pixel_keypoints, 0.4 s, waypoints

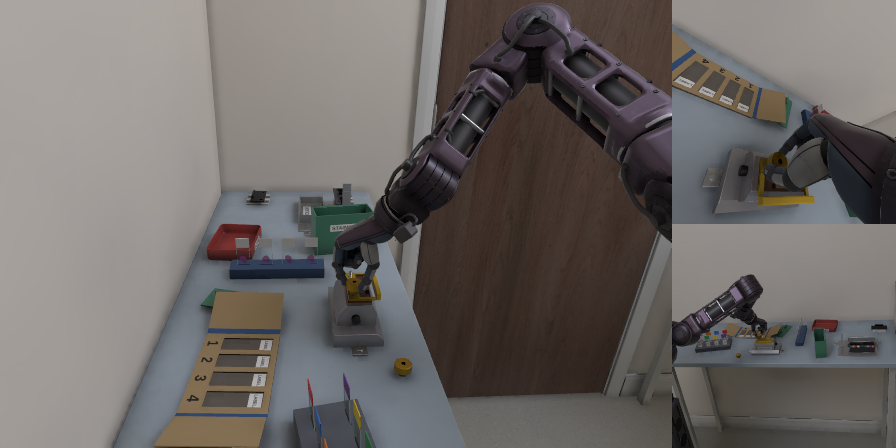R 29 90 735, -2 91 41, -92 -18 35, 9, tips 19 25 104, 13 55 105, 6 37 59, -8 33 53, -17 33 48. Base. Camera 476, 3 -91 -41

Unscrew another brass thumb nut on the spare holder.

R520478497524582508512584487t492518493i503478491m500500497r500500498l500500497 B500500501
